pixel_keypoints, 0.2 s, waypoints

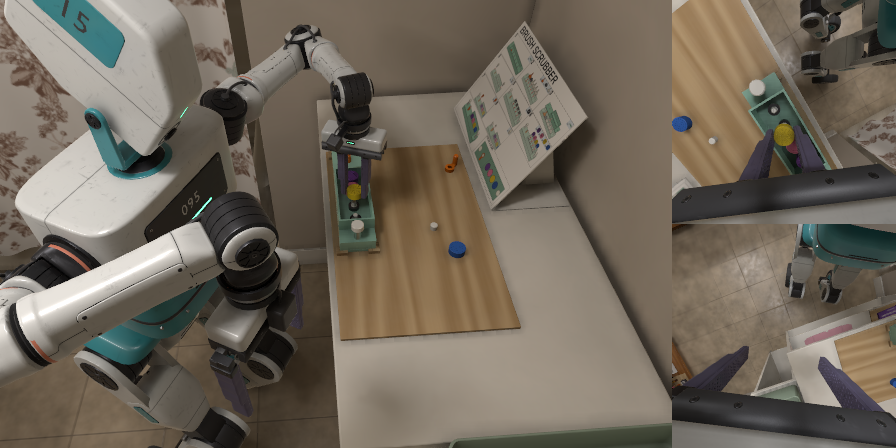R -88 183 710, 2 68 73, 42 -67 61, 128. L 42 -78 1201, 3 68 73, -94 -22 24, 36. Base. Camera 926, -2 -68 -73

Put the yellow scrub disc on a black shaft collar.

R422627500 L517390504513450500521453507 B500500500
